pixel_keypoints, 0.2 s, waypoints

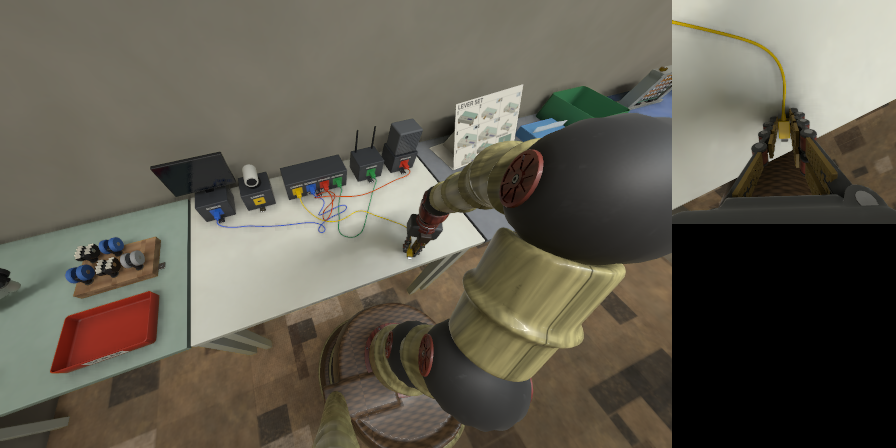R 270 90 812, 0 55 84, 99 13 -8, 18. Base. Camera 749, 0 -55 -84

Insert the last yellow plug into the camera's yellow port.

R582508496568533496576535497 B500500500
